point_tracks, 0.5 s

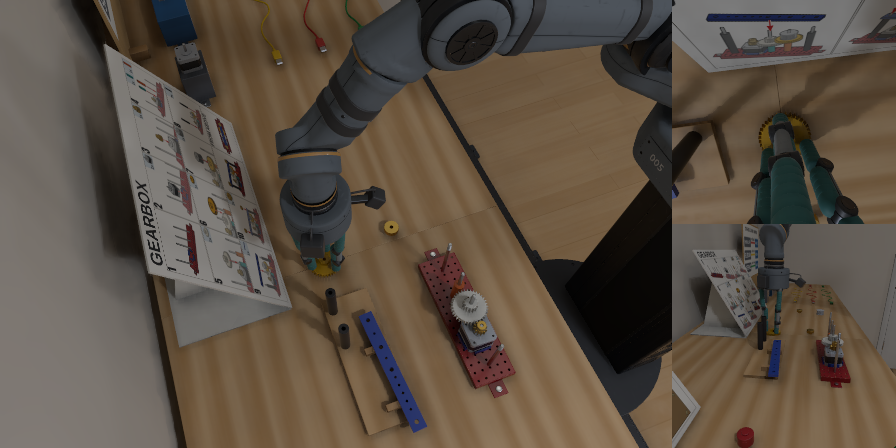R -20 57 940, 5 49 87, -82 -48 31, 32. Base. Camera 868, -5 -49 -87
0: (318.1, 222.2, 0.836)
1: (335.8, 264.3, 0.932)
2: (310.9, 249.1, 0.948)
base: (0.000, 0.000, 0.000)

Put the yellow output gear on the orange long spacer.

0: (318.1, 222.2, 0.836)
1: (328.1, 259.6, 0.937)
2: (318.4, 253.7, 0.943)
